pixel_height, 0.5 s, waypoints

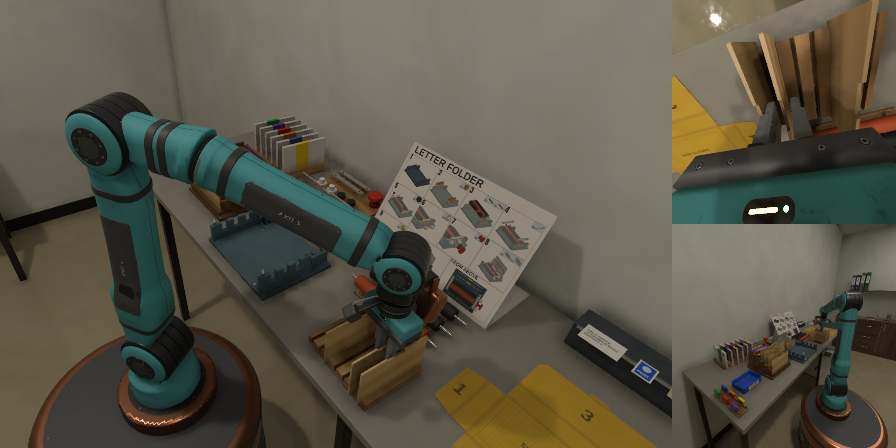R 139 708 558, 0 100 0, -57 0 82, 20. Camera 802, 4 59 80, 100 -6 0

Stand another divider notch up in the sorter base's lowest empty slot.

R385344106500500500480
